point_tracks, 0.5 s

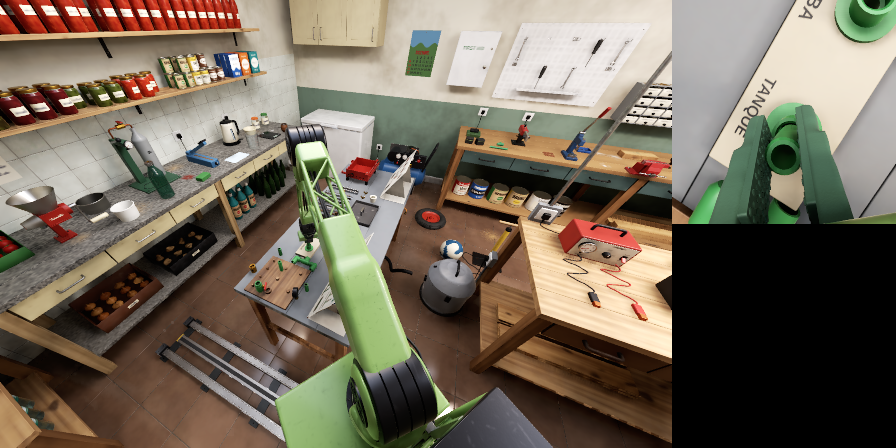R -168 102 1340, -14 40 91, 95 -22 24, 18. Base. Camera 1041, 0 -74 -67
0: (307.4, 232.8, 1.232)
1: (303.7, 240.8, 1.336)
2: (310.0, 239.3, 1.345)
base: (0.000, 0.000, 0.000)

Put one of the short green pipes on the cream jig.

0: (307.8, 235.1, 1.242)
1: (305.5, 242.6, 1.348)
2: (308.9, 241.8, 1.353)
